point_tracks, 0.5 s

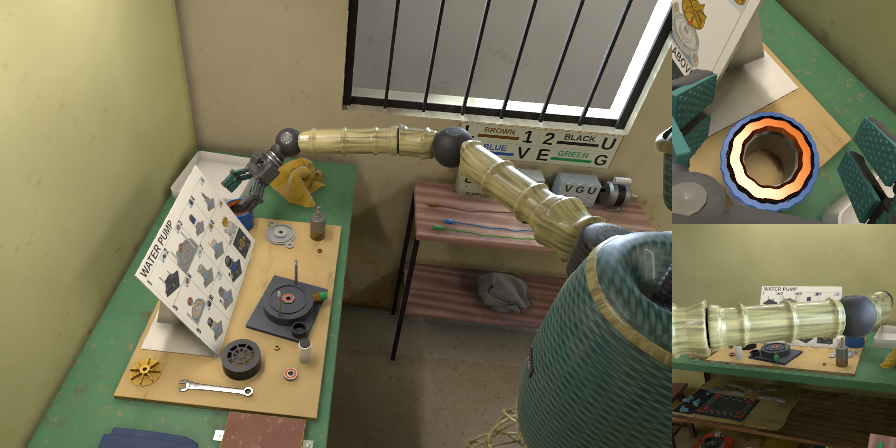R -301 -81 1523, -70 72 -2, -58 -55 60, 104. Base. Camera 1065, 5 -76 -65
0: (262.8, 167.6, 1.526)
1: (244.7, 207.0, 1.486)
2: (225.6, 185.8, 1.561)
base: (0.000, 0.000, 0.000)

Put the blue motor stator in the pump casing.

0: (262.4, 168.8, 1.527)
1: (244.2, 208.2, 1.487)
2: (225.1, 186.8, 1.561)
